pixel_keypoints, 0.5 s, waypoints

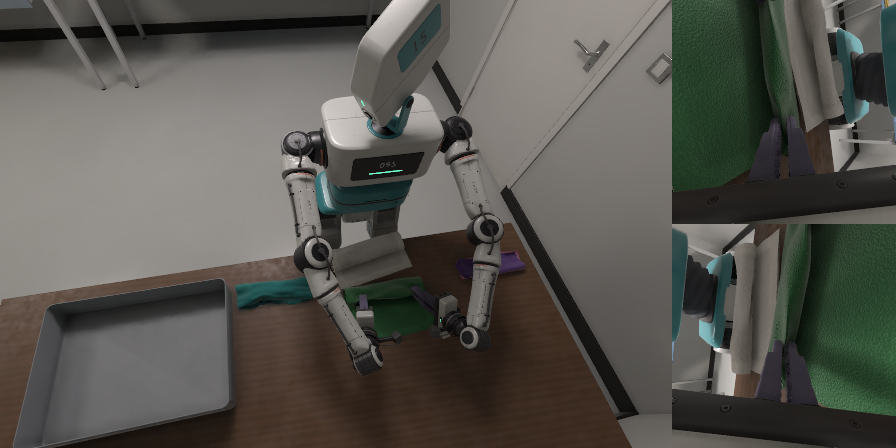R 89 250 1084, 3 -38 92, 7 92 38, 6. L 268 228 1110, -41 -32 85, -7 -92 -38, 9. Base. Camera 1888, 6 -51 -86

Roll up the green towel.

R528646499526602497526618502 L602626499578589496578606502 B500500500
